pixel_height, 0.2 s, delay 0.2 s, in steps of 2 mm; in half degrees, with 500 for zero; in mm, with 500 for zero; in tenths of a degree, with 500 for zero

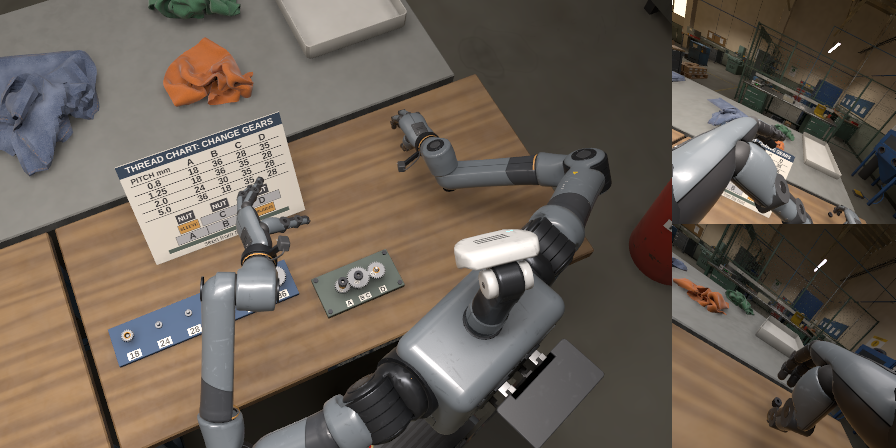R 182 1602 1081, -16 92 35, -28 -38 88, 41, tips 17 18 123, 26 75 124, 6 75 124, -13 40 67. L -104 1217 661, 53 45 71, 79 4 -61, 96, tips 17 13 122, 29 -106 123, 6 -107 125, -18 -107 121. Base. Camera 2581, 0 89 45, 100 0 0

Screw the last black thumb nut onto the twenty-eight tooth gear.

R406115481469501484501t500500500i500500500m500500500r500500500 L279202682 B500500500
